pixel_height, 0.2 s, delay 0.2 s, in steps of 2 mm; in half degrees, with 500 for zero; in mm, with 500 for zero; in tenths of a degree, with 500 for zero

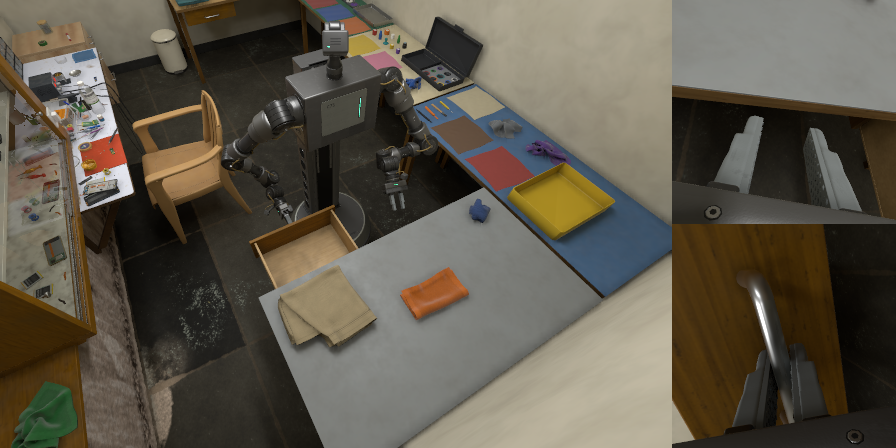R -215 1388 924, 46 37 -81, -18 93 32, 12. L 307 1222 933, 21 58 -79, -94 -9 -32, 34. Base. Camera 2038, 1 83 56, 100 -1 0

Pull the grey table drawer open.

R289224325501501501488 L397206409500500500500 B500500500
